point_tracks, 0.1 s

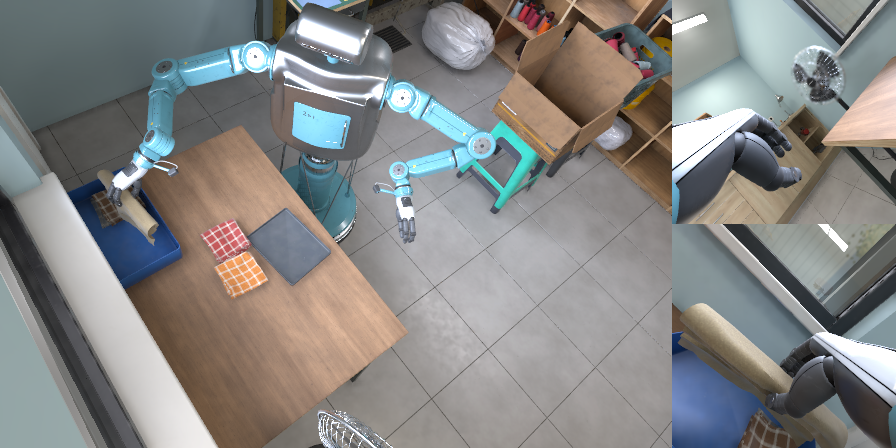R -657 -74 1474, -37 64 68, -63 36 -69, 27, tips 15 22 124, 21 64 125, 4 64 126. L 232 44 1614, 1 93 38, -23 -36 90, 28, tips 15 -25 125, 21 -68 125, 4 -68 125. Base. Camera 1505, 13 -48 -87
0: (126.6, 171.8, 1.393)
1: (130.8, 196.8, 1.491)
2: (116.5, 201.7, 1.458)
3: (0.015, 0.022, 0.124)
4: (0.021, 0.064, 0.125)
5: (0.004, 0.064, 0.126)
10: (404.8, 202.6, 1.569)
11: (400.8, 233.1, 1.636)
12: (405.9, 238.6, 1.593)
13: (0.015, -0.025, 0.125)
14: (0.021, -0.068, 0.125)
15: (0.004, -0.068, 0.125)
base: (0.000, 0.000, 0.000)

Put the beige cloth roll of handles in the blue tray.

0: (121.5, 174.3, 1.389)
1: (123.1, 199.8, 1.481)
2: (113.1, 203.0, 1.458)
3: (0.017, 0.048, 0.117)
4: (0.020, 0.047, 0.120)
5: (0.004, 0.055, 0.122)
base: (0.000, 0.000, 0.001)
